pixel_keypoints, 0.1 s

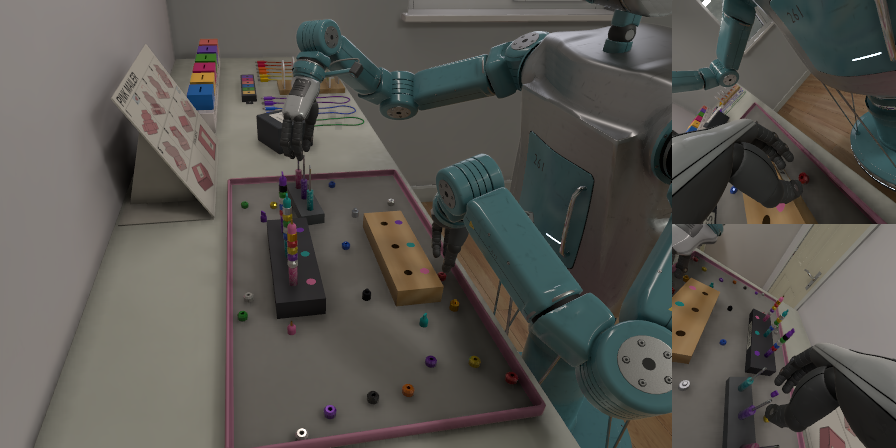R -70 -150 986, -3 84 53, -42 47 -77, 27, tips 15 26 124, 24 68 125, 6 68 125. L 186 58 838, -3 85 53, 0 53 -85, 27, tips 15 -26 124, 24 -68 125, 6 -68 125. Base. Camera 547, 3 -84 -54

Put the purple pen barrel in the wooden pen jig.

R466308509471389506461400511t500500500i500500500m500500500 L618457500609560502604538497t500501500i500500500m501501500
